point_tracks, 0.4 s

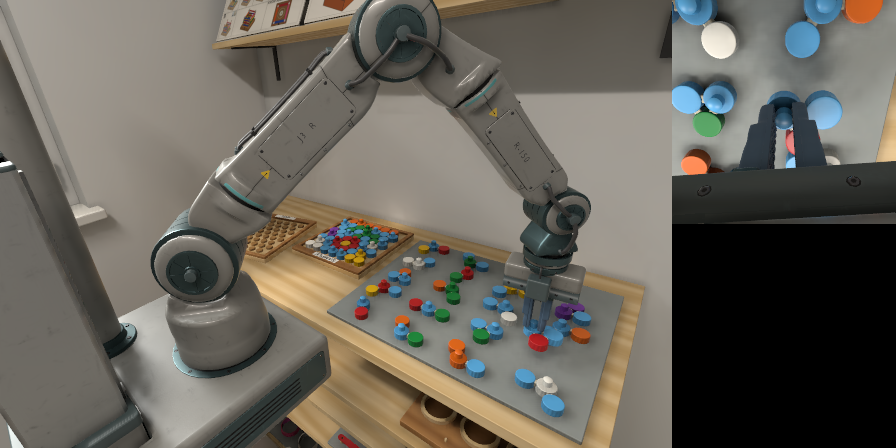R 357 174 641, 10 89 44, 79 19 -58, 13. Base. Camera 524, -9 -91 -41
0: (543.9, 263.5, 0.589)
1: (523.8, 316.8, 0.651)
2: (544.0, 323.1, 0.632)
base: (0.000, 0.000, 0.000)

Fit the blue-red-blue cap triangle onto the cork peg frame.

0: (476.6, 234.6, 0.671)
1: (467.6, 285.3, 0.729)
2: (477.7, 288.1, 0.718)
